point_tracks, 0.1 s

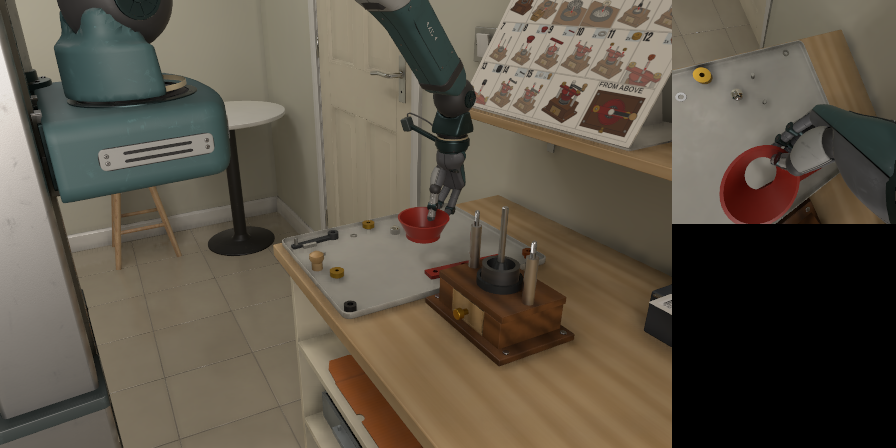R 197 -16 1113, -37 93 -8, 56 29 77, 0, tips 15 39 124, 25 52 125, 6 54 125. Base. Camera 525, -4 -92 -40
0: (454.0, 160.2, 1.123)
1: (430.8, 213.5, 1.106)
2: (435.1, 216.5, 1.121)
3: (0.015, 0.039, 0.124)
4: (0.025, 0.052, 0.125)
5: (0.006, 0.054, 0.125)
base: (0.000, 0.000, 0.000)

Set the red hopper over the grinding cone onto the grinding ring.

0: (458.9, 141.6, 1.096)
1: (434.0, 195.4, 1.080)
2: (438.5, 198.9, 1.095)
3: (0.018, 0.064, 0.113)
4: (0.020, 0.039, 0.120)
5: (0.005, 0.043, 0.119)
